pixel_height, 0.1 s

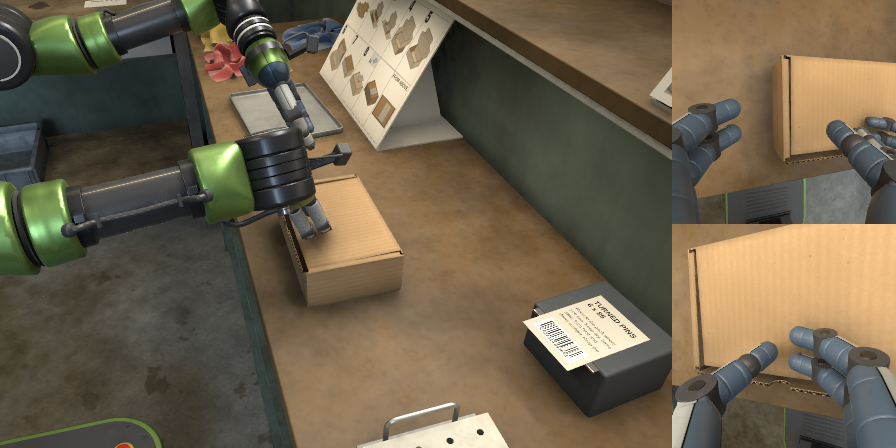R -36 470 651, 23 88 42, 34 33 -88, 8, tips 0 -14 145, 12 13 147, -12 10 145. L -52 413 795, 42 89 -16, 16 -25 -96, 70, tips 0 44 146, 12 -43 147, -12 -43 147. Base. Camera 554, 0 60 80, 100 0 0

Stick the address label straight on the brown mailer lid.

R311213087500500500512t500494500i500506500m500513503 L303132140500500500501t500500500i500500500m500500500 B500500500
